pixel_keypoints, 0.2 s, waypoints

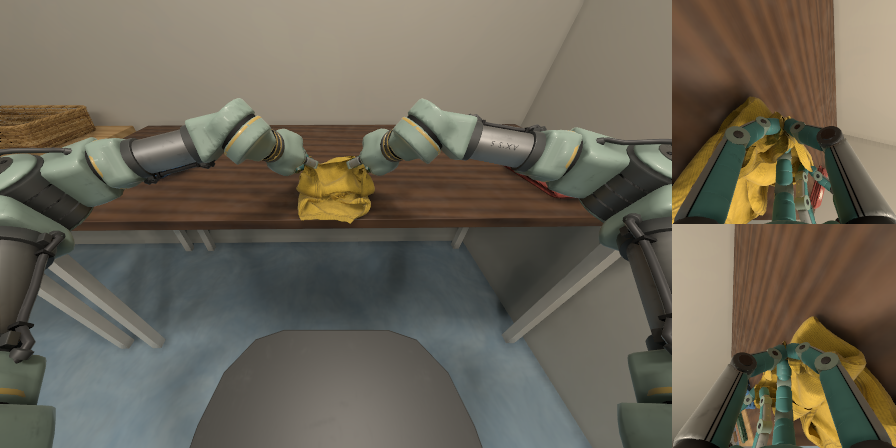R 63 -159 572, -31 -7 95, -15 99 2, 1, tips 0 -3 146, 6 6 148, -12 7 144. L -77 -158 571, 30 -7 95, -16 -99 -2, 4, tips 0 8 147, 9 -6 147, -10 -5 146. Base. Head 0 40. Camera 1132, 0 -76 -65

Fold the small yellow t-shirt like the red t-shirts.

R548373483525375487522413487t500531476i462476459m534480470 L443373485466375488470412489t500467475i464522464m537522465
